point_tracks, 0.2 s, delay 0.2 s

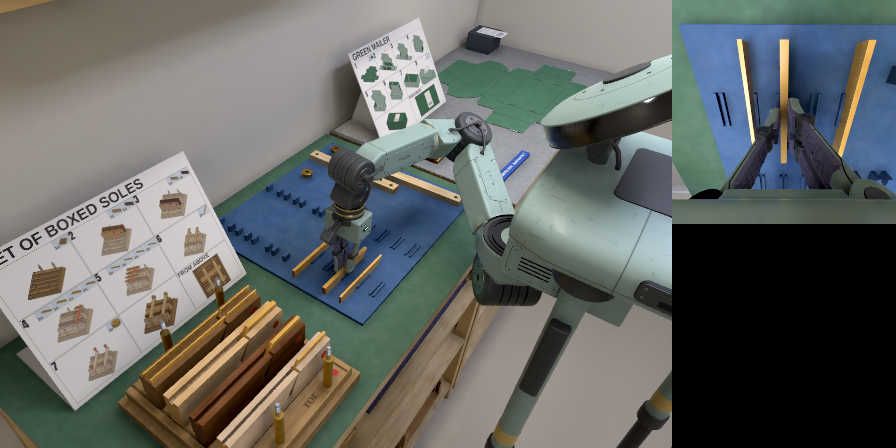R 22 86 1137, -3 77 64, -81 -39 44, 9. Base. Camera 831, 3 -77 -64
0: (347.4, 220.2, 1.060)
1: (350.4, 264.8, 1.131)
2: (339.8, 259.3, 1.143)
base: (0.000, 0.000, 0.000)

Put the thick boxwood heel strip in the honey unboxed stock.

0: (347.6, 218.4, 1.056)
1: (349.0, 262.4, 1.129)
2: (341.5, 258.5, 1.137)
